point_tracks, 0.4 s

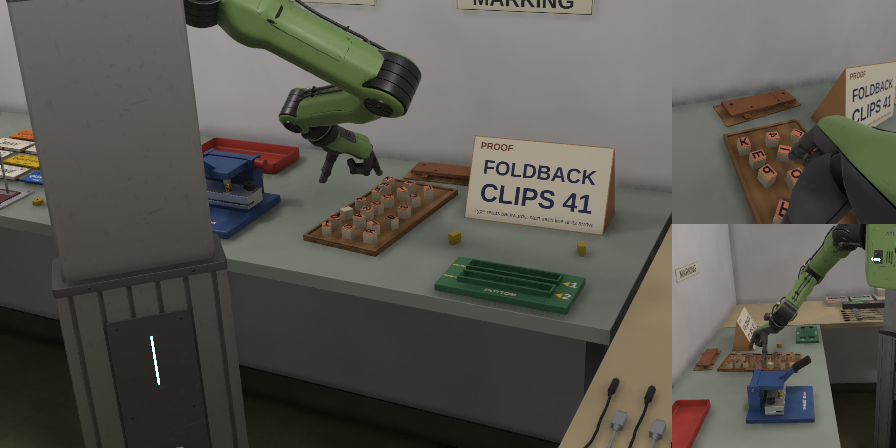R 32 -103 2017, 0 71 71, 98 -13 13, 72, tips 15 -12 123, 15 106 124, 6 44 74, -10 40 66. Base. Camera 813, -6 -91 -41
0: (351.1, 128.6, 1.932)
1: (328.8, 176.3, 2.011)
2: (372.3, 170.7, 2.023)
3: (0.015, -0.012, 0.123)
4: (0.015, 0.106, 0.124)
5: (0.006, 0.044, 0.074)
6: (-0.010, 0.040, 0.066)
base: (0.000, 0.000, 0.000)

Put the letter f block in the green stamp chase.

0: (351.2, 130.8, 1.934)
1: (329.2, 178.4, 2.013)
2: (372.5, 172.6, 2.025)
4: (0.016, 0.106, 0.124)
